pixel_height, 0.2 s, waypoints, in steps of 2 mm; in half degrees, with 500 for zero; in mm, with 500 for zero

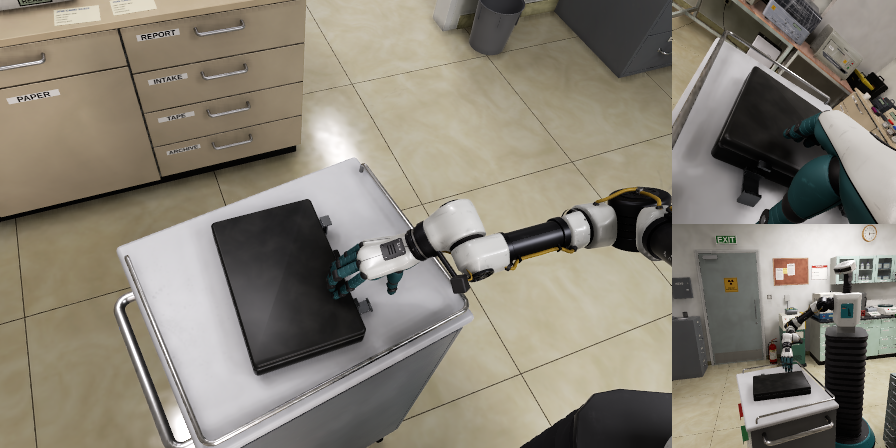R 122 910 482, -23 97 -5, -95 -24 -19, 96, tips 15 -12 123, 20 102 125, 4 107 125, -13 107 122, -28 104 102. Camera 1887, 6 82 57, 100 -8 0

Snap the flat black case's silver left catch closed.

R360291488t500500500i500504498m500500500r500500500
